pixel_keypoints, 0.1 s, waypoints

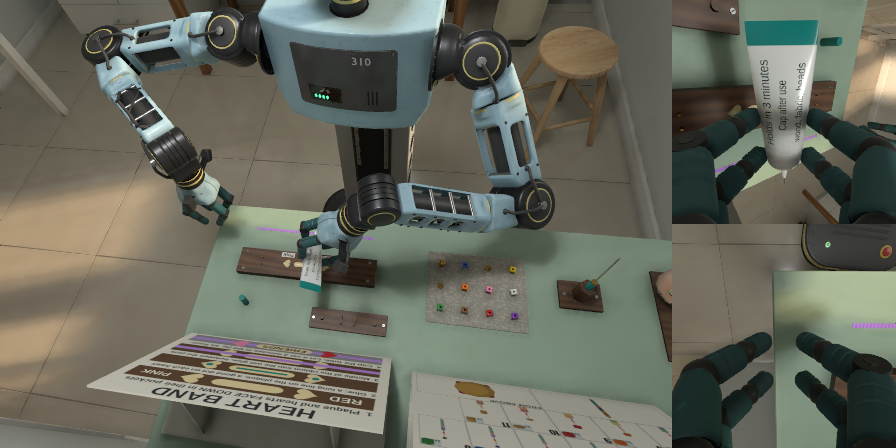R -277 -23 969, 10 50 86, 98 7 -16, 18, tips 19 -17 131, 19 17 131, -19 17 131, -19 -17 131. L -41 52 853, -50 41 77, -86 -32 -39, 32, tips 19 24 131, 19 -25 131, -19 -22 131, -19 22 131. Base. Camera 862, -10 -50 -86

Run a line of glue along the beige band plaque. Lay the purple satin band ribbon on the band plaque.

R358437500369482500388484499t500499500i500501500m500501500r500499500 L528503493497551499511539499t500496499i500505499m500502499r500497499 B501500499
